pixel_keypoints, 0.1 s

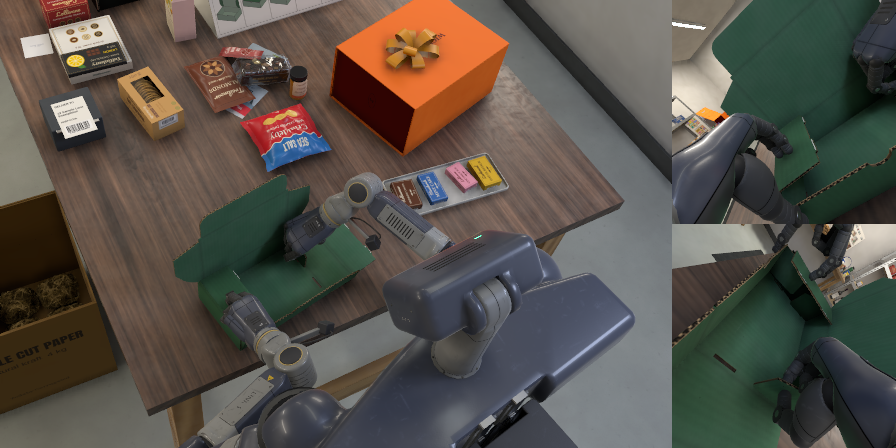R -87 66 1732, -30 36 88, -79 43 -45, 0, tips 16 36 105, 19 51 107, 6 45 61, -10 43 56, -22 42 51. L -188 187 1575, -36 18 92, 48 88 2, 68, tips 10 10 123, 23 -71 126, 6 -75 128, -10 -40 66, -22 -39 60. Base. Camera 1496, 10 -56 -82

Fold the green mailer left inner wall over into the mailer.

R474520507464546506457553506t504523486i505479483m500499501r500500500l500500500 L421630503414661502397614503t504482500i499502500m500499501r500500501l501500500 B500500500
